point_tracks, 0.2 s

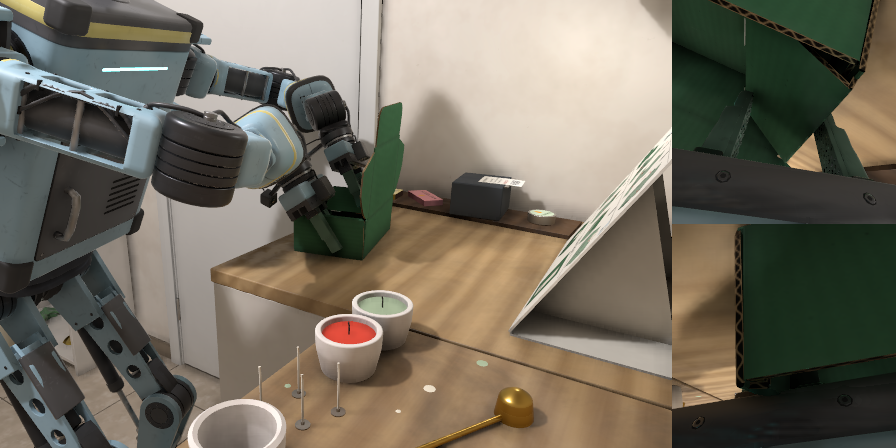R 0 34 923, 52 85 6, 34 -27 90, 9. L 59 -48 1068, 39 91 -12, 33 -2 95, 53. Base. Camera 1185, 1 -95 -30
0: (299.8, 184.1, 0.915)
1: (332.1, 244.9, 0.909)
2: (337.8, 239.8, 0.936)
10: (340.7, 147.2, 1.082)
11: (368.4, 200.1, 1.102)
12: (358.6, 199.2, 1.033)
base: (0.000, 0.000, 0.000)

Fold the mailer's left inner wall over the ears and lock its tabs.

0: (298.5, 191.8, 0.920)
1: (332.2, 251.3, 0.913)
2: (337.4, 246.6, 0.938)
10: (339.5, 154.5, 1.077)
11: (368.3, 204.9, 1.103)
12: (360.9, 208.7, 1.053)
